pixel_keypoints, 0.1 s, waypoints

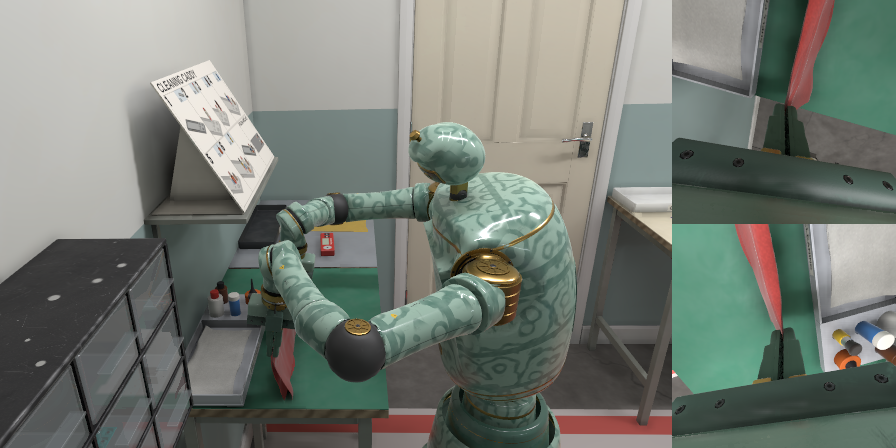R -120 184 1298, -12 91 40, -99 -12 -2, 2. L -133 265 1101, -12 91 40, 99 12 2, 2. Base. Camera 788, -3 -92 -39

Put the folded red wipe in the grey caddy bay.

R444537501431597500425595499 L430605500415674498407670497 B500500500
